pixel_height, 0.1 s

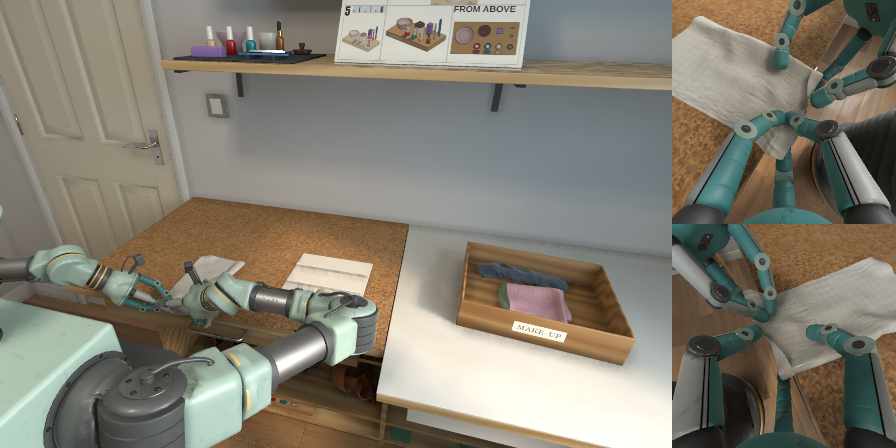R -380 647 749, -65 57 50, 76 41 51, 57, tips 0 -37 146, 32 18 147, -32 18 146. L -446 650 761, 74 64 20, 54 -38 -75, 1, tips 0 8 148, 7 -2 148, -8 -5 150. Base. Camera 666, 0 47 88, 100 -1 0

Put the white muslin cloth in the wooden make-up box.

R187304021500501499496t500502500i497498500m502499500 L164302016500500500499t500491496i490504495m514508492 B500500500
